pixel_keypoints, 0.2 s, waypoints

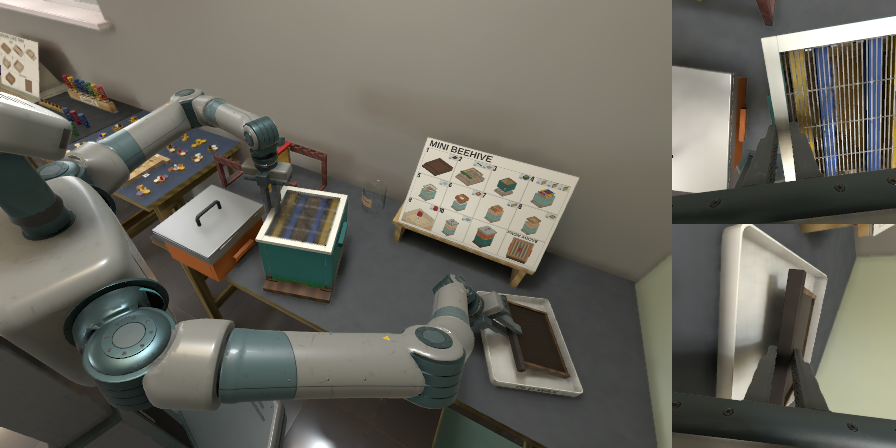R 497 302 906, 79 50 35, 59 -51 -62, 22. L -194 -47 991, -2 70 71, 98 16 -13, 19. Base. Camera 902, 1 -71 -71

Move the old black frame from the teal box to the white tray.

R644636513663664511674659518 L433431499441478500435477497 B501500500
